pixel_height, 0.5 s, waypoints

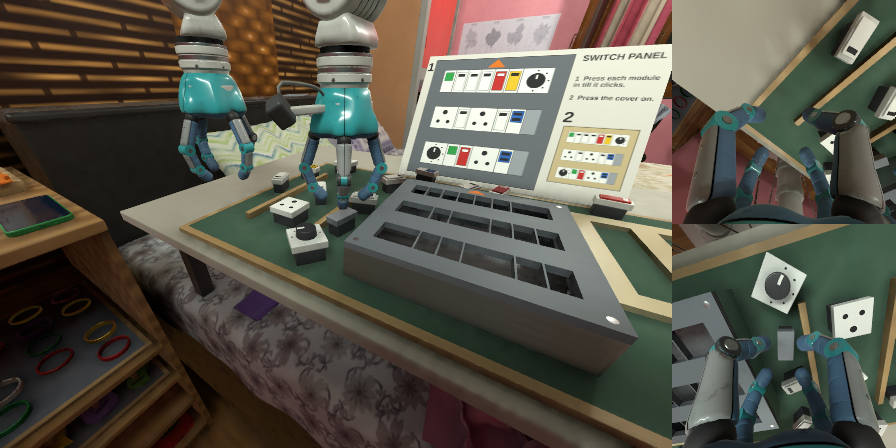R 9 127 311, 0 100 1, 0 -1 100, 42, tips 0 -28 123, 27 0 123, 0 27 123, -27 0 123. L -171 112 372, -2 100 0, 53 1 85, 56, tips 0 35 123, 35 0 123, 0 -34 123, -35 0 123. Camera 202, 0 50 87, 100 0 0

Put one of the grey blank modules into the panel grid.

R342210043t500500500i500500500m500500500r500500500 L226167090500500500501t500500500i500500500m500500500r500500500
